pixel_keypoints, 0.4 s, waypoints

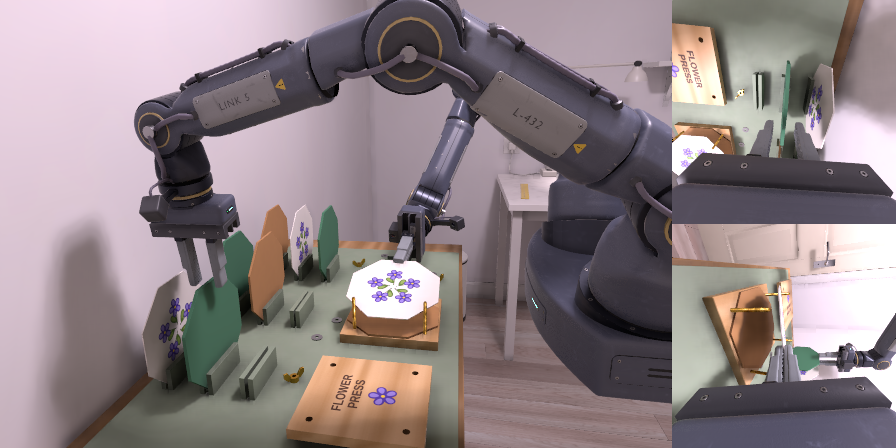R 123 70 912, -36 52 -78, -11 -85 -52, 1. L -186 76 683, 8 91 41, -97 -2 25, 30. Base. Camera 1252, -5 -96 -28

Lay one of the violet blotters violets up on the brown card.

R577523507563578506562568509 L355468503 B500500500
